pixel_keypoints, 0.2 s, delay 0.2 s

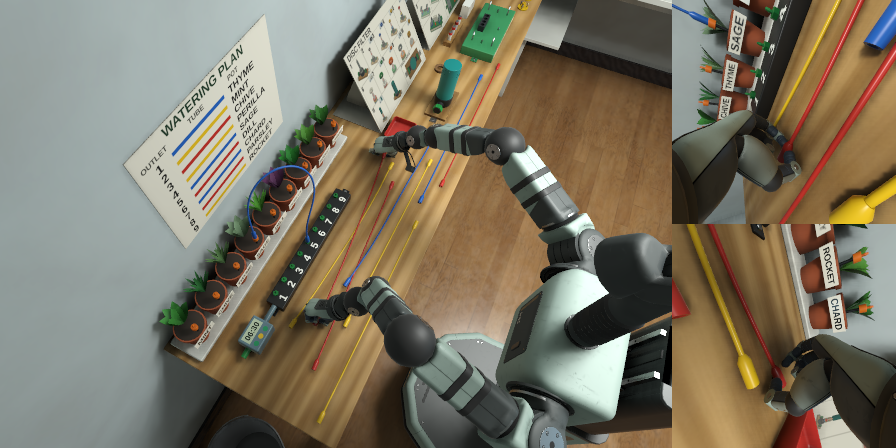R 159 -233 1435, 8 17 98, -98 -19 11, 11, tips 14 23 91, 15 56 92, 6 37 60, -8 34 54. L -55 268 1167, -14 72 68, 90 38 -20, 3, tips 15 -27 90, 15 -47 91, 6 -38 54, -9 -36 48. Base. Camera 1151, -1 -48 -88

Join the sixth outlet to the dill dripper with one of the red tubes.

R547377501548397501542396501t500503500i500497500m500500501r500500501 L485604500482645501477642499t500497499i500503499m500500500r500500500 B500500500
